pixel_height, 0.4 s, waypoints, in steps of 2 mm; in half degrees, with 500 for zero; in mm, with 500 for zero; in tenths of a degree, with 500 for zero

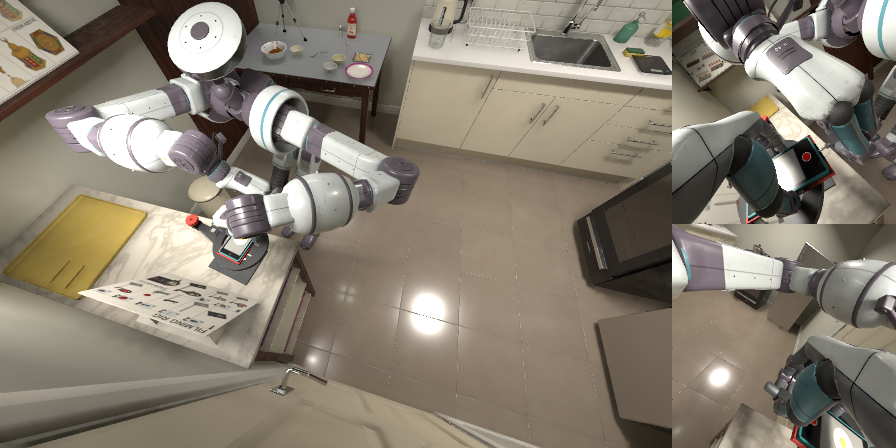R -251 648 441, -1 100 1, 95 1 -30, 11, tips 22 41 153, 34 74 154, 10 72 154. L -297 648 340, -3 100 2, 90 4 -43, 68, tips 22 -16 153, 30 -104 154, 6 -104 155. Base. Camera 1826, -2 87 50, 100 3 0

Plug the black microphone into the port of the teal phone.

R263206588501500500489t503532487i498486494m498484492 L243233589500500500485t501483498i500513499m500508499 B500500500
